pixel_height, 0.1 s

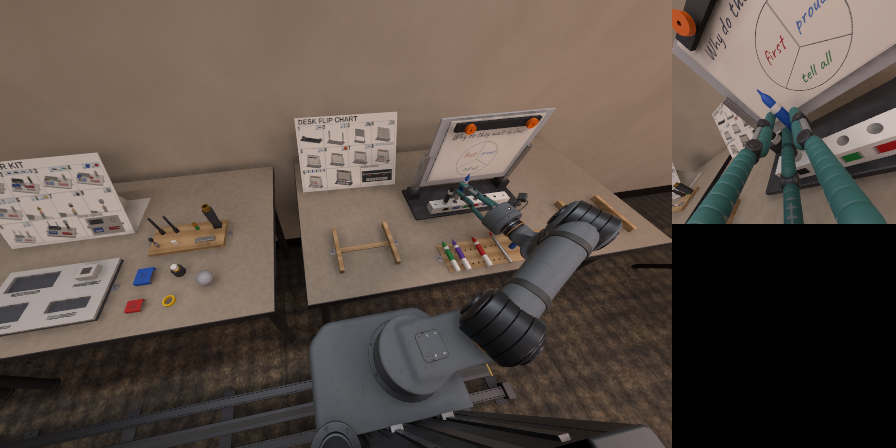R 479 605 632, -43 4 90, 90 0 43, 26. Base. Camera 734, 0 79 61, 100 0 0

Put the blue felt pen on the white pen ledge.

R462188125500500500490
